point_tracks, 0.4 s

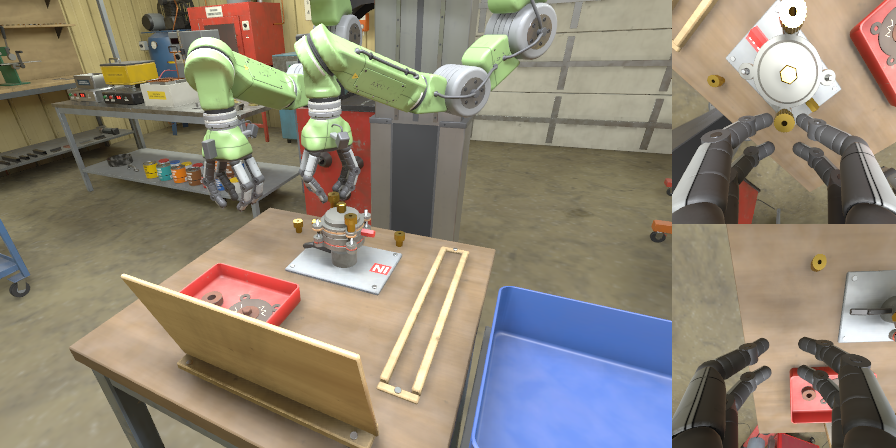R -203 -50 766, 6 88 47, 89 17 -43, 32, tips 18 -24 147, 18 24 147, -18 24 147, -18 -24 147. L -11 -67 755, 6 88 47, -93 21 -29, 25, tips 19 21 147, 18 -20 146, -18 -18 146, -18 19 146. Base. Camera 1251, -5 -88 -47
0: (224.7, 141.0, 0.710)
1: (226.6, 196.9, 0.777)
2: (246.2, 200.4, 0.755)
3: (0.018, -0.024, 0.147)
4: (0.018, 0.024, 0.147)
5: (-0.018, 0.024, 0.147)
6: (-0.018, -0.024, 0.147)
10: (325.4, 130.9, 0.699)
11: (319.0, 192.2, 0.749)
12: (339.7, 188.0, 0.762)
13: (0.019, 0.021, 0.147)
14: (0.018, -0.020, 0.146)
15: (-0.018, -0.018, 0.146)
16: (-0.018, 0.019, 0.146)
base: (0.000, 0.000, 0.000)

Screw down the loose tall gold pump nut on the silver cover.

0: (224.8, 141.1, 0.710)
1: (226.8, 196.9, 0.777)
2: (246.2, 200.4, 0.755)
5: (-0.018, 0.023, 0.146)
6: (-0.018, -0.023, 0.146)
10: (319.1, 133.1, 0.689)
11: (320.7, 197.5, 0.726)
12: (326.9, 188.5, 0.764)
13: (0.019, 0.020, 0.147)
14: (0.018, -0.021, 0.147)
15: (-0.018, -0.019, 0.146)
16: (-0.018, 0.020, 0.146)
